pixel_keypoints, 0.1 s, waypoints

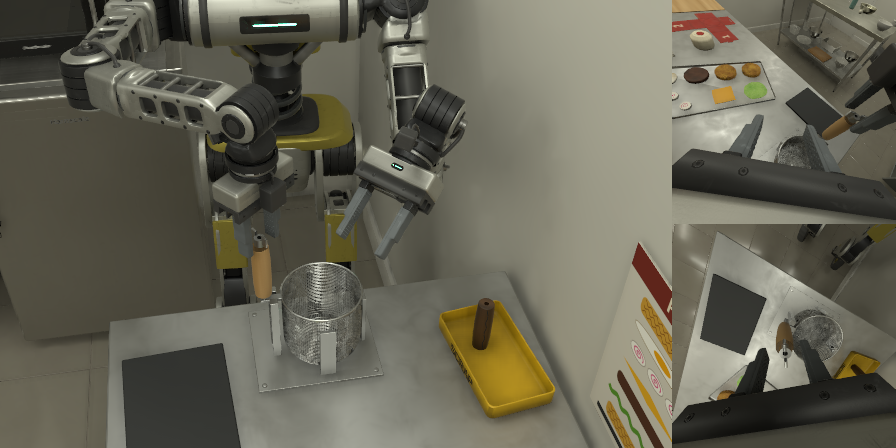R -109 20 1194, 0 76 65, 62 -51 59, 44. L 38 21 1158, -51 86 -10, -78 -41 47, 56. Camera 1891, 0 -76 -65

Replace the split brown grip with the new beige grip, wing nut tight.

R417418500418525511427514489 L571411500505504500549539500
